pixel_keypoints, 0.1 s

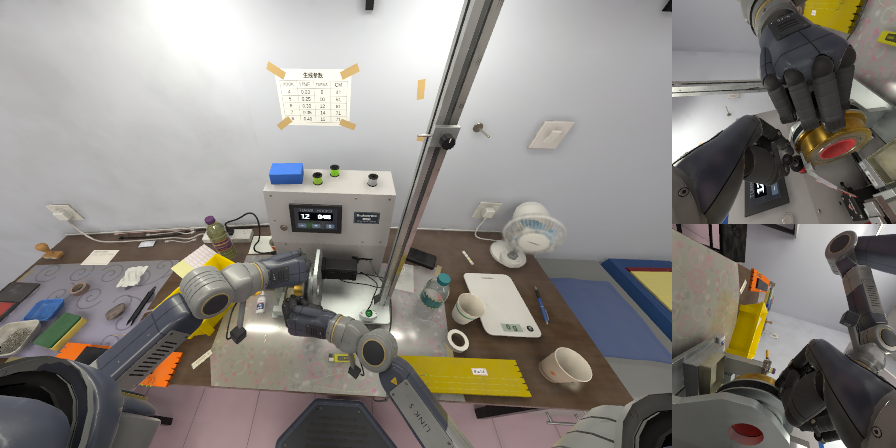R -102 197 575, -38 -36 86, -93 15 -35, 0, tips 21 44 80, 18 45 123, 6 43 75, -10 40 66, -22 39 59. L -99 109 586, 3 -8 100, -100 4 4, 0, tips 6 -36 124, 24 -56 126, 7 -45 69, -9 -41 62, -22 -41 56. Base. Head 3 46. Camera 1504, 0 -70 -71

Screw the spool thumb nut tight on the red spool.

R474661523467606520459610521t500500499i502490495m500500500r500500501l500500500 L450582504458560503465559503t496500500i504501499m500500499r500500500l500500500 B500500500 E500500
